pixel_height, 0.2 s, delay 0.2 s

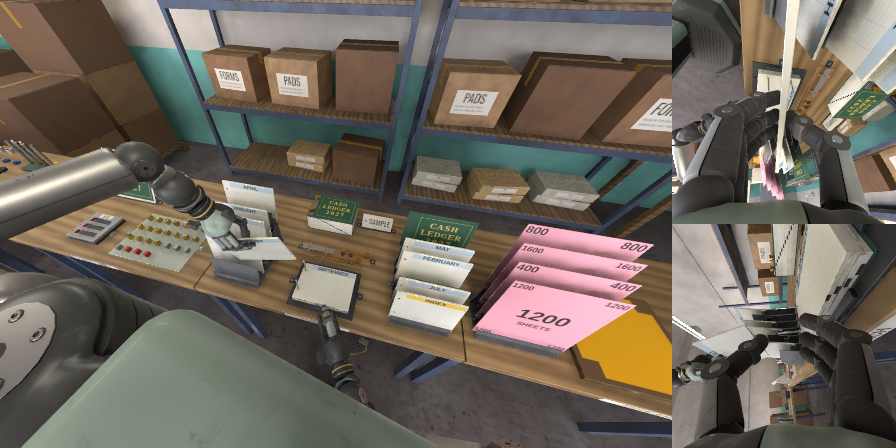R -31 730 261, -31 9 95, 5 100 -8, 36, tips 0 -28 145, 23 26 147, 0 26 147, -23 26 147. L -266 531 405, 37 92 8, 9 -13 99, 0, tips 0 8 142, 23 -10 146, 0 -10 146, -23 -11 146. Base. Camera 819, 0 75 66, 100 0 0

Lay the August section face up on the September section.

R331315116519482501501t500500500i500500500m500500500r500500500 L271239321481491483499t500485492i500513494m500516492r500513494 B500500500
